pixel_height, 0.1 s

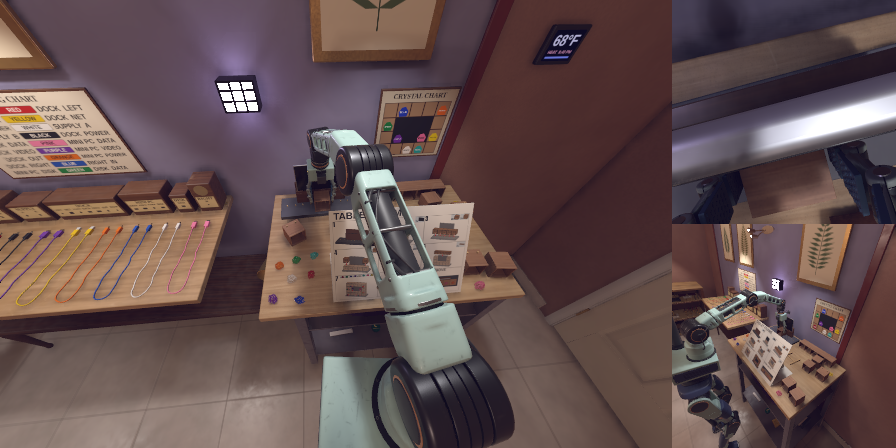R -61 629 718, -2 99 13, 99 1 14, 75. Base. Camera 705, 0 74 67, 100 0 0

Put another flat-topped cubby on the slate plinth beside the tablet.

R321195079500500500505 B500500500
